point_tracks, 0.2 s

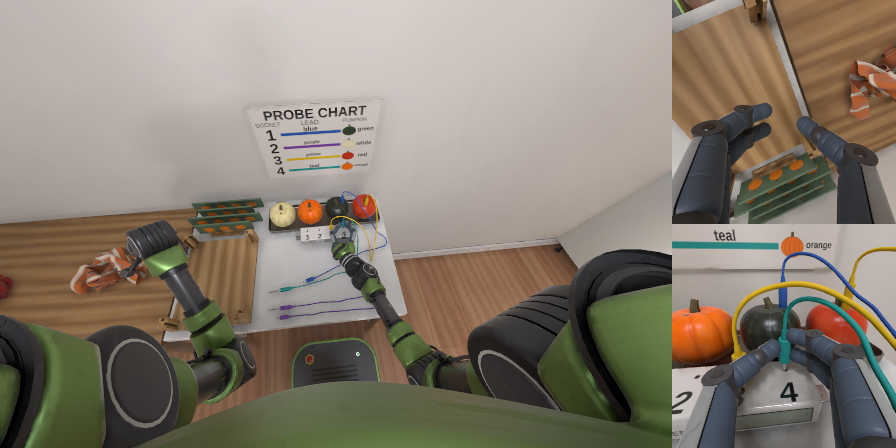R 28 6 912, 0 -82 58, 100 -5 -7, 6, tips 0 -12 145, 12 11 146, -12 12 146. L -527 128 698, -20 55 81, -92 -40 4, 26, tips 0 22 145, 12 -21 147, -12 -21 147. Base. Camera 1701, 0 -54 -84
0: (342.5, 250.6, 0.843)
1: (338.7, 224.5, 0.913)
2: (345.1, 224.2, 0.911)
3: (0.000, -0.012, 0.145)
4: (0.012, 0.011, 0.146)
5: (-0.012, 0.012, 0.146)
10: (147.1, 246.5, 0.600)
11: (159.2, 261.3, 0.699)
12: (172.1, 267.2, 0.697)
13: (0.000, 0.022, 0.145)
14: (0.012, -0.021, 0.147)
15: (-0.012, -0.021, 0.147)
base: (0.000, 0.000, 0.000)

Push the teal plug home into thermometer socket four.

0: (342.6, 251.0, 0.848)
1: (339.6, 225.0, 0.918)
2: (344.4, 224.8, 0.916)
3: (0.000, -0.001, 0.140)
4: (0.012, 0.002, 0.143)
5: (-0.012, 0.003, 0.143)
13: (0.000, 0.022, 0.146)
